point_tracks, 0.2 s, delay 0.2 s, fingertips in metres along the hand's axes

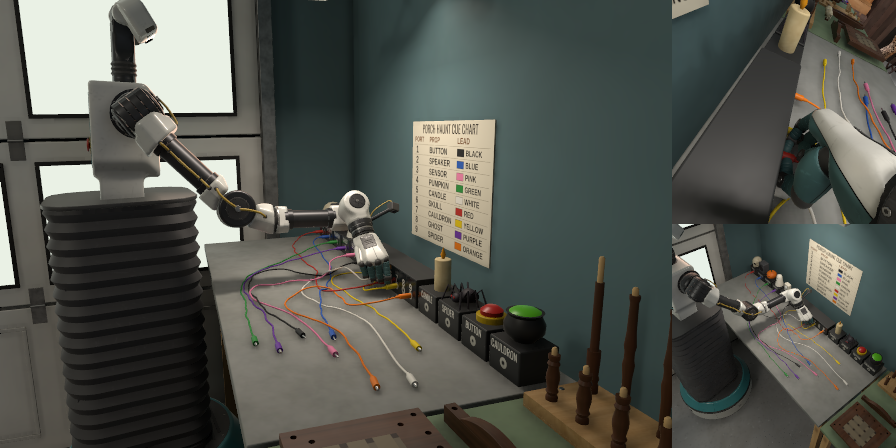R 126 156 1307, 24 93 26, 17 22 -96, 0, tips 13 37 105, 19 56 109, 7 45 62, -10 42 56, -22 42 51. Base. Camera 419, -2 -98 -19
0: (373.8, 240.7, 1.276)
1: (383.2, 282.7, 1.317)
2: (385.2, 285.3, 1.297)
3 thumb: (0.013, 0.037, 0.105)
4 index: (0.019, 0.056, 0.109)
5 middle: (0.007, 0.045, 0.062)
6 ring: (-0.010, 0.042, 0.056)
7 little: (-0.022, 0.042, 0.051)
base: (0.000, 0.000, 0.000)

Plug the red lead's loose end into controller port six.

0: (374.0, 240.9, 1.276)
1: (383.4, 282.7, 1.318)
2: (385.8, 285.3, 1.299)
3 thumb: (0.014, 0.036, 0.105)
4 index: (0.019, 0.057, 0.109)
5 middle: (0.007, 0.045, 0.063)
6 ring: (-0.011, 0.043, 0.056)
7 little: (-0.021, 0.042, 0.051)
base: (0.000, 0.000, 0.001)
